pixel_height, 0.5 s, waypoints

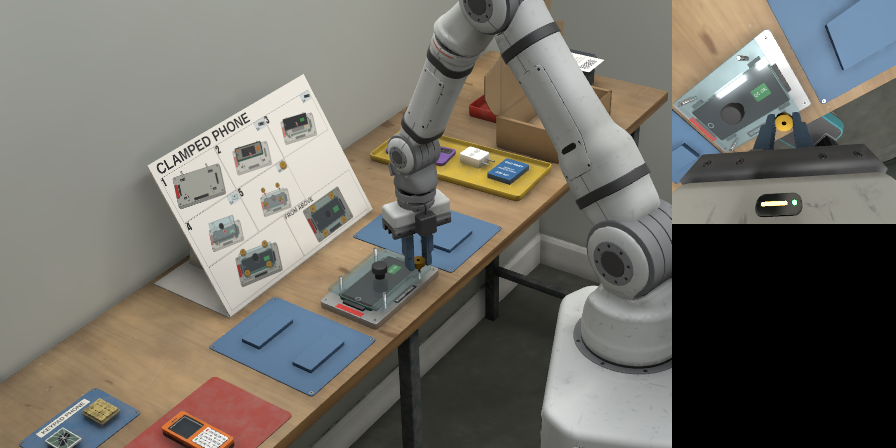R 69 1121 1642, 0 100 0, 91 0 42, 23. Base. Camera 1175, -4 53 85, 100 7 0

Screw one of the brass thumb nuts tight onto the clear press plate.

R417263046499500500490 B500500500
